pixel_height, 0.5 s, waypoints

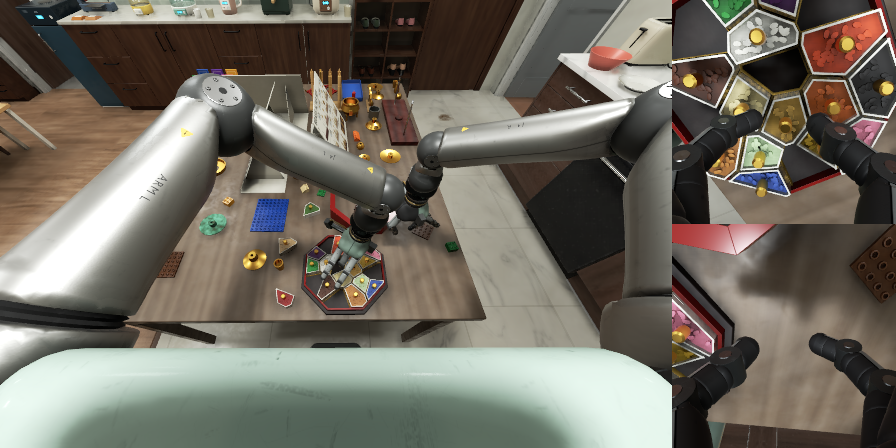R 218 612 395, 3 100 1, 96 -3 27, 36, tips 0 -28 145, 23 98 133, 0 26 146, -23 103 129. L 33 617 302, -18 98 6, 52 4 85, 31, tips 0 26 144, 23 -99 132, 0 -23 146, -23 -99 132. Base. Head 0 56. Camera 724, 0 83 56, 100 0 0

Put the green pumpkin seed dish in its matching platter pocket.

R402228112500500500501t500500500i500503497m500500500r500500500 L292227120491500482505t500502500i500497497m500497500r500497497 E501499
